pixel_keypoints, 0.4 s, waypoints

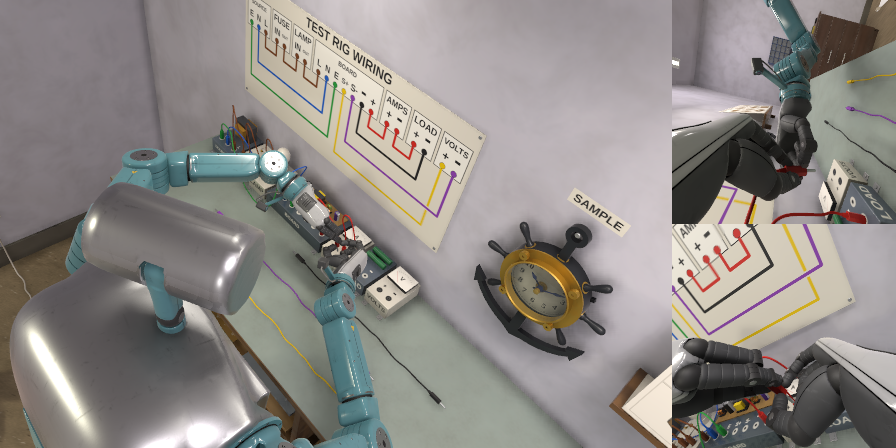R 1 48 1281, -46 -46 76, 89 -25 39, 4, tips 17 32 106, 19 58 108, 6 45 65. L 0 32 1261, 56 58 59, -46 -38 81, 0, tips 15 -36 124, 16 -57 125, 6 -44 66. Base. Camera 1136, 13 -67 -73

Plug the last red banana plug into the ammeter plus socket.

R524566500493531499506525501t500494501i499508500m500500506 L469474500496515502502522498t501488496i502512496m500500497
